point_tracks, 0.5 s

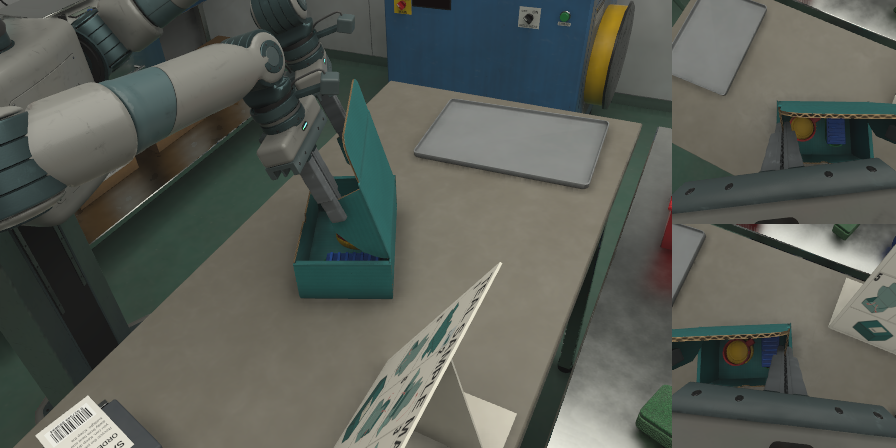R 2 -19 905, 43 73 54, -27 67 -69, 2. L 26 -146 1055, 44 71 55, 4 60 -80, 2. Base. Camera 1580, -10 -77 -64
0: (299.6, 147.2, 0.841)
1: (338.5, 205.7, 0.913)
2: (334.6, 215.2, 0.898)
10: (319.0, 82.8, 0.989)
11: (350.3, 143.0, 1.046)
12: (349.6, 136.9, 1.064)
base: (0.000, 0.000, 0.000)

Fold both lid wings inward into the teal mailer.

0: (279.1, 161.6, 0.861)
1: (329.9, 213.4, 0.924)
2: (326.3, 222.4, 0.911)
10: (300.6, 96.9, 1.007)
11: (342.3, 150.3, 1.058)
12: (341.9, 144.9, 1.074)
base: (0.000, 0.000, 0.001)
